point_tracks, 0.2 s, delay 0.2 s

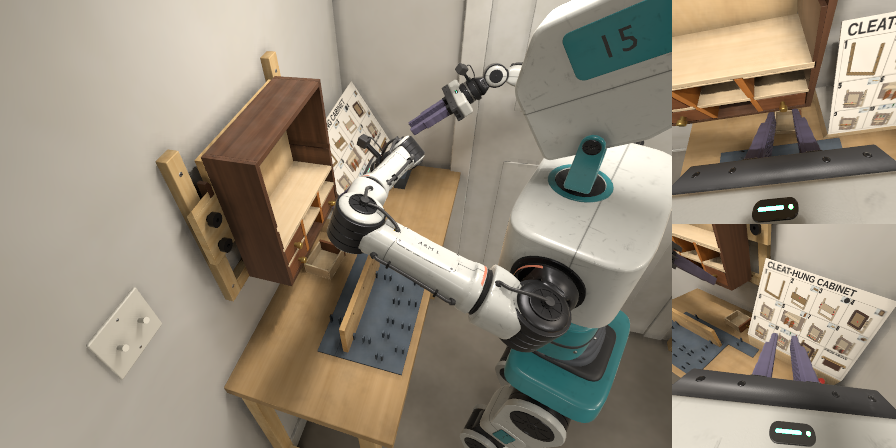R 237 -292 1291, -78 46 42, -3 -71 71, 24. L 14 -56 1140, -56 39 73, 34 -69 64, 32. Base. Camera 1040, -11 -70 -70
0: (449.3, 103.0, 1.240)
1: (414.8, 130.0, 1.275)
2: (412.4, 122.0, 1.306)
10: (367.9, 181.1, 1.052)
11: (343.3, 195.8, 1.156)
12: (336.8, 208.6, 1.123)
base: (0.000, 0.000, 0.000)

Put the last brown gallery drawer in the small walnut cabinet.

0: (449.2, 103.2, 1.241)
1: (414.8, 130.1, 1.276)
2: (412.4, 122.1, 1.307)
10: (362.9, 200.5, 1.078)
11: (346.4, 218.9, 1.184)
12: (340.8, 229.3, 1.158)
